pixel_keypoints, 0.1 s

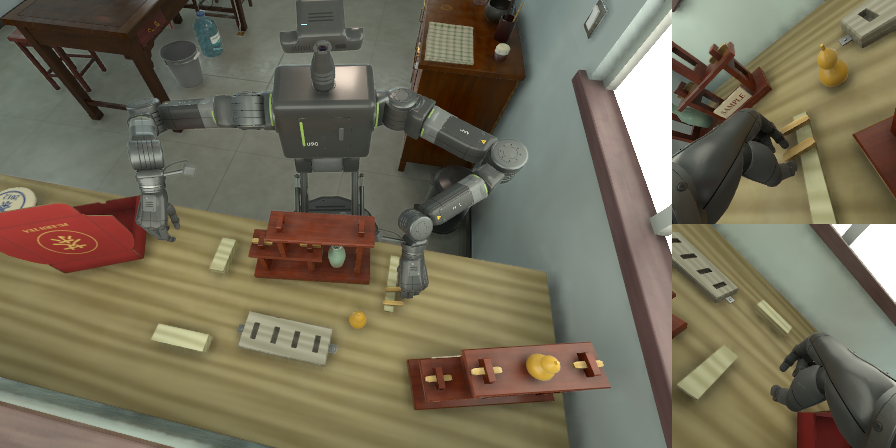R -450 22 897, 1 51 86, -6 86 -51, 13, tips 15 27 124, 15 66 125, 6 44 74, -10 40 66, -21 39 60. L 195 191 955, 1 51 86, -3 -86 51, 11, tips 15 -28 125, 15 -65 126, 7 -43 74, -10 -40 67, -21 -39 59. Base. Camera 947, -1 -51 -86

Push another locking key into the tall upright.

R317475500340501502337520498t500500500i500501500m500500499r500500500l500500500 L572571500564589498565600502t500494500i501506500m500500500r500501499l500500500 B500500500
